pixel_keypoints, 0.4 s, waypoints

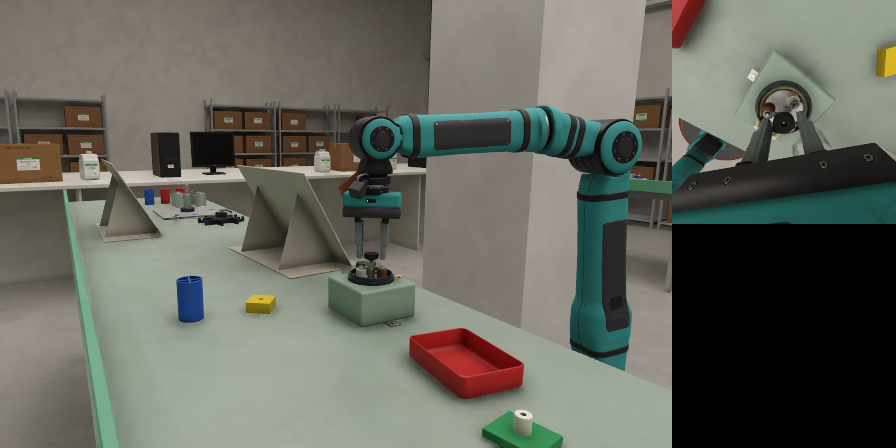R 71 57 963, -1 99 17, -98 -4 18, 35. Camera 1248, 0 -98 -17

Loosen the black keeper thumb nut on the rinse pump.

R535452500543545482526537518
